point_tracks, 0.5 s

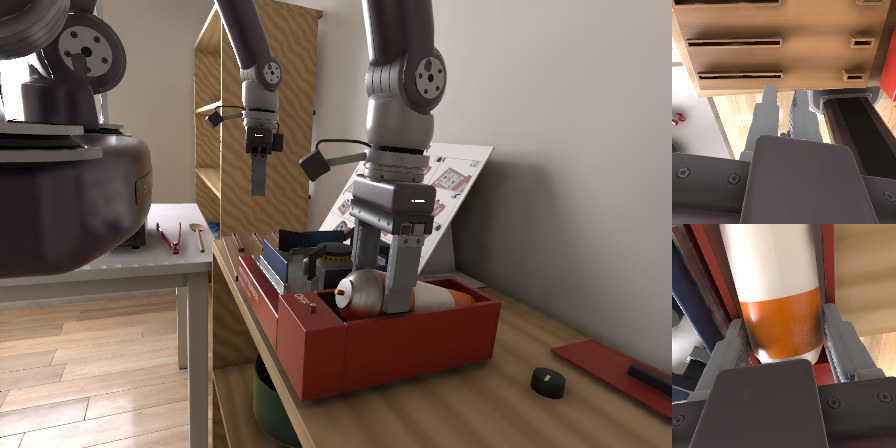R 49 72 442, -10 97 20, 41 22 -89, 65. L -159 -72 798, -7 98 21, 16 22 -96, 14. Base. Camera 262, 7 -97 -22
0: (391.8, 180.7, 0.418)
1: (360.8, 273.4, 0.479)
2: (398.8, 301.2, 0.404)
10: (259.2, 127.9, 0.773)
11: (257.1, 189.2, 0.782)
12: (257.6, 187.0, 0.814)
base: (0.000, 0.000, 0.000)

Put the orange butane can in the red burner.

0: (394.5, 184.3, 0.421)
1: (360.0, 274.1, 0.488)
2: (405.0, 307.0, 0.400)
10: (259.5, 128.1, 0.773)
11: (257.4, 189.3, 0.782)
12: (257.9, 187.1, 0.815)
